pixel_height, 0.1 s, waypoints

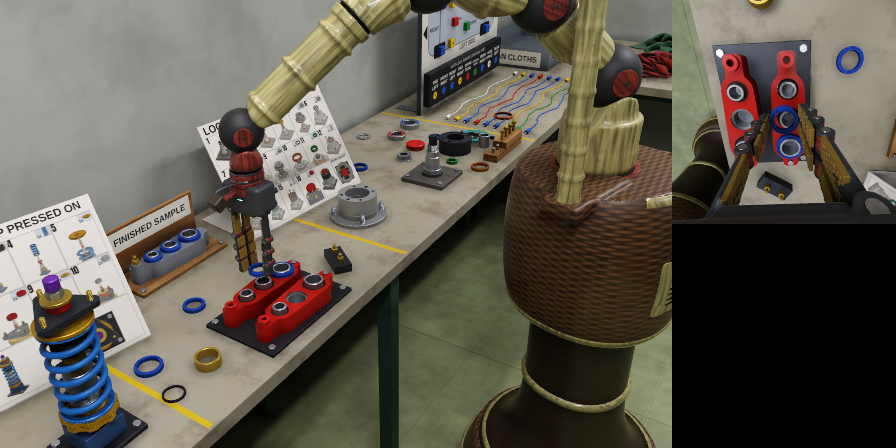R -188 688 1116, 0 100 -1, -81 1 59, 40. Base. Camera 799, -2 48 88, 100 5 0

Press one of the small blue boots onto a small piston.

R245272098500500501494 B500500500
